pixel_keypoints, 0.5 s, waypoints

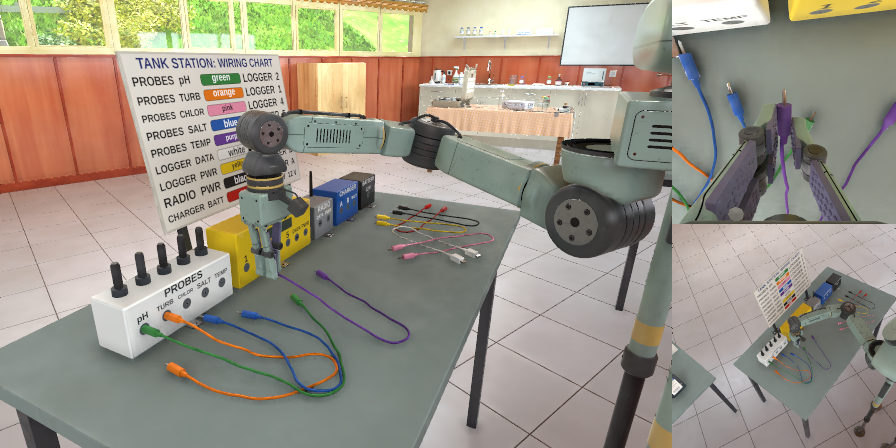R -121 77 837, 1 94 33, 56 -28 78, 12. Base. Camera 436, 0 -94 -34

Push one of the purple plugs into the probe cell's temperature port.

R399493501401587506408581496 B500500500
